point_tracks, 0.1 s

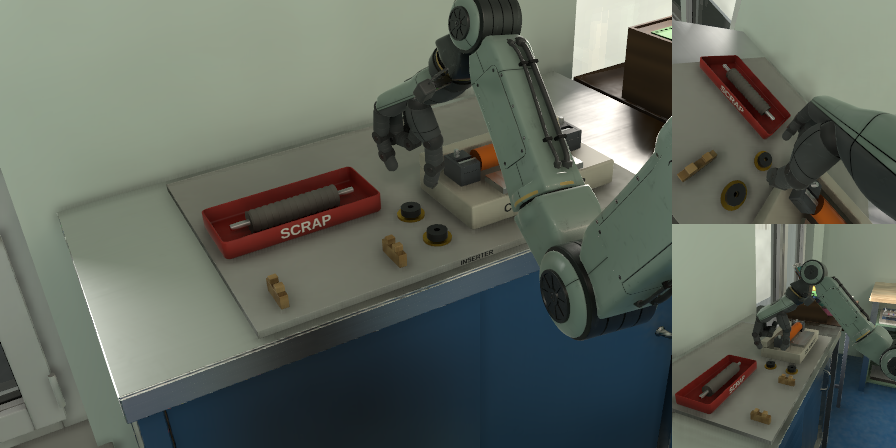R 105 -81 1167, 10 84 53, -66 -34 67, 37, tips 19 17 149, 20 92 150, 8 52 90, -13 48 80. Camera 644, -9 -85 -52
0: (403.9, 88.3, 1.104)
1: (423.1, 172.3, 1.148)
2: (394.6, 160.7, 1.186)
3: (0.019, 0.017, 0.149)
4: (0.020, 0.092, 0.150)
5: (0.008, 0.052, 0.090)
6: (-0.013, 0.048, 0.080)

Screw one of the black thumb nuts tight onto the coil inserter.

0: (404.1, 98.9, 1.112)
1: (419.3, 180.7, 1.160)
2: (397.1, 171.4, 1.190)
3: (0.019, 0.027, 0.149)
4: (0.020, 0.085, 0.150)
5: (0.008, 0.053, 0.090)
